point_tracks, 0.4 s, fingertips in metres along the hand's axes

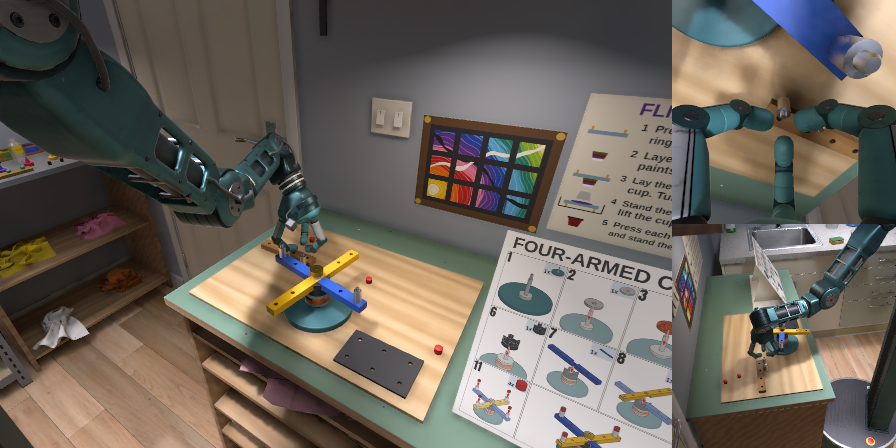R -82 61 858, 1 87 50, -82 -28 50, 21, tips 0 -19 137, 16 9 136, -16 10 137. Base. Camera 547, -1 -87 -50
0: (298.0, 203.8, 0.798)
1: (307.9, 250.8, 0.847)
2: (294.7, 245.5, 0.868)
3 thumb: (0.000, -0.019, 0.137)
4 index: (0.016, 0.009, 0.136)
5 middle: (-0.016, 0.010, 0.137)
base: (0.000, 0.000, 0.000)

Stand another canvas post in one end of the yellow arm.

0: (298.7, 209.8, 0.806)
1: (308.4, 256.0, 0.855)
2: (295.3, 250.6, 0.876)
4 index: (0.017, 0.009, 0.136)
5 middle: (-0.016, 0.009, 0.136)
